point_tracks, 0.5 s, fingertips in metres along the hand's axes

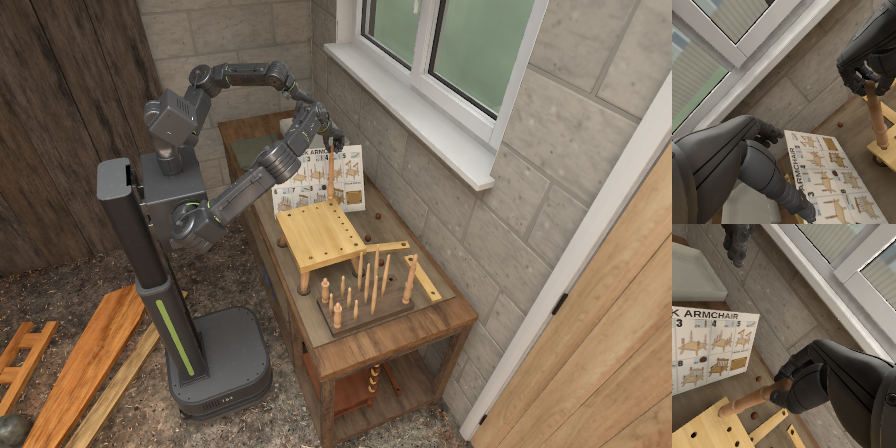R -15 -277 1481, -2 74 68, 73 -45 51, 7, tips 12 28 105, 18 50 106, 3 47 105, -10 42 103, -24 44 92. L -114 -409 1541, -2 73 68, -92 25 -30, 81, tips 13 10 103, 18 -89 104, 3 -90 105, -11 -90 102, -24 -88 86. Base. Camera 1243, 2 -73 -68
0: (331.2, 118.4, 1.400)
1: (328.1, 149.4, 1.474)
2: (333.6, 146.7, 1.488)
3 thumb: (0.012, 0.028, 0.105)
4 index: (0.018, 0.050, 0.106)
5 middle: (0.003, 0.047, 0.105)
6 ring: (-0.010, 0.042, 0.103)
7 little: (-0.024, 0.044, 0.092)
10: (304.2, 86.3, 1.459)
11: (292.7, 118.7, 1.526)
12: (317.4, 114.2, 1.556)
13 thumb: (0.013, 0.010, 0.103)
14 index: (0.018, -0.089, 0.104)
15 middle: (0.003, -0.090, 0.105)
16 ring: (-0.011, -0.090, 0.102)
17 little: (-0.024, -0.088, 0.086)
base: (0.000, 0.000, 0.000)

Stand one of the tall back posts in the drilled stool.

0: (330.9, 119.2, 1.404)
1: (328.5, 149.6, 1.480)
2: (332.5, 147.7, 1.490)
3 thumb: (0.013, 0.034, 0.103)
4 index: (0.018, 0.046, 0.105)
5 middle: (0.003, 0.046, 0.105)
6 ring: (-0.010, 0.043, 0.102)
7 little: (-0.023, 0.045, 0.092)
